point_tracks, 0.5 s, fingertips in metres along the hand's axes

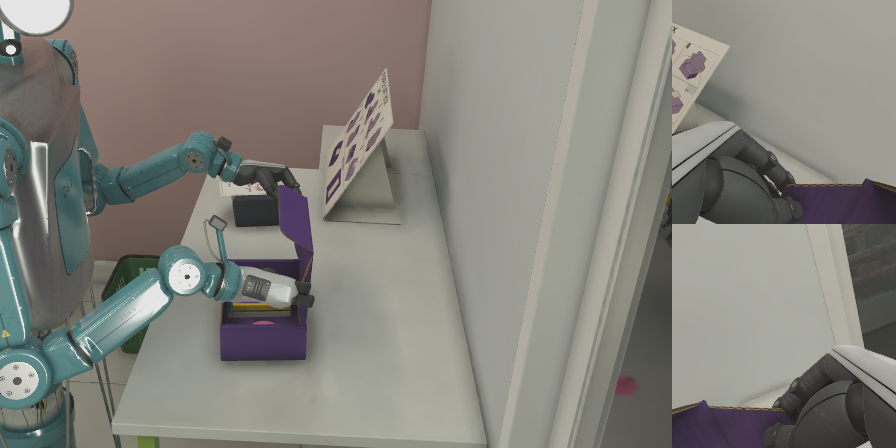R -58 111 1378, 45 12 89, 84 29 -46, 0, tips 14 40 123, 21 51 125, 4 53 126. L -86 -39 1653, 58 76 -30, -72 30 -63, 0, tips 14 -42 124, 21 -53 125, 1 -56 126. Base. Camera 933, 5 -88 -47
0: (263.6, 284.5, 1.272)
1: (296.0, 286.1, 1.382)
2: (305.6, 289.9, 1.373)
3 thumb: (0.014, 0.040, 0.123)
4 index: (0.021, 0.051, 0.125)
5 middle: (0.004, 0.053, 0.126)
10: (260.2, 160.6, 1.689)
11: (289.0, 205.1, 1.647)
12: (296.3, 202.3, 1.659)
13 thumb: (0.014, -0.042, 0.124)
14 index: (0.021, -0.053, 0.125)
15 middle: (0.001, -0.056, 0.126)
base: (0.000, 0.000, 0.000)

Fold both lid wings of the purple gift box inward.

0: (229.2, 269.0, 1.313)
1: (277.2, 278.5, 1.407)
2: (284.0, 283.6, 1.394)
3 thumb: (0.019, 0.072, 0.107)
4 index: (0.019, 0.029, 0.113)
5 middle: (0.005, 0.039, 0.118)
10: (233.6, 172.6, 1.641)
11: (274.1, 213.8, 1.619)
12: (279.4, 210.1, 1.635)
13 thumb: (0.020, -0.075, 0.106)
14 index: (0.019, -0.032, 0.113)
15 middle: (0.005, -0.040, 0.118)
